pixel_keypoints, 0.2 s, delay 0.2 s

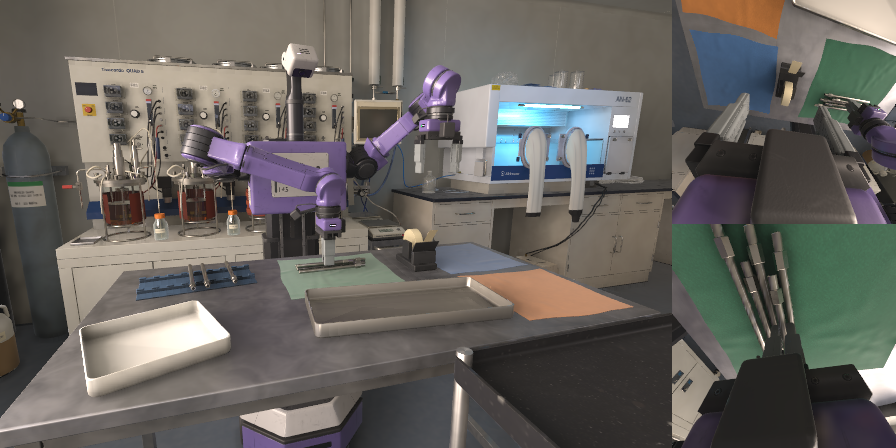R -22 100 1018, 0 98 20, 28 19 -94, 9. L 268 -147 962, 0 98 20, -96 6 -28, 94. Base. Camera 330, 0 -98 -20

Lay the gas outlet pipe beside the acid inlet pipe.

R491489500489549507494555493 L602345500 B500500500
